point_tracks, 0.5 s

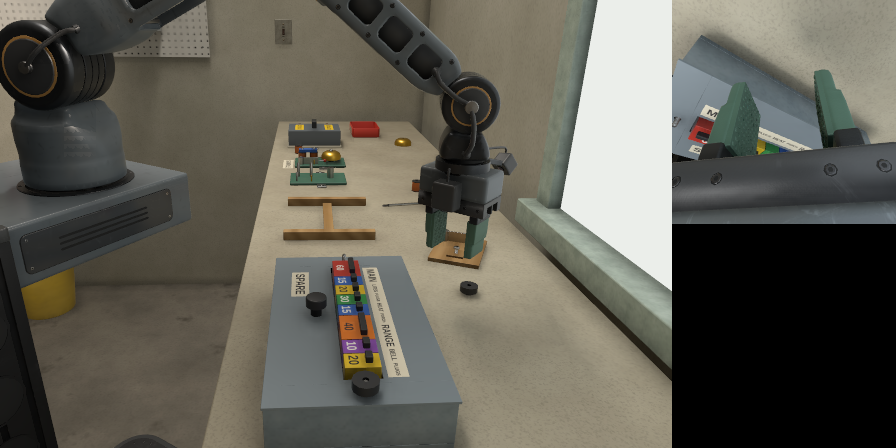R 163 23 721, -1 93 36, 77 24 -59, 46. Base. Camera 404, 1 -93 -37
0: (462.3, 154.7, 0.678)
1: (432.5, 233.9, 0.741)
2: (476.0, 246.3, 0.702)
base: (0.000, 0.000, 0.000)

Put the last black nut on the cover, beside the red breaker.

0: (477.3, 147.0, 0.746)
1: (446.9, 225.6, 0.787)
2: (490.0, 225.1, 0.792)
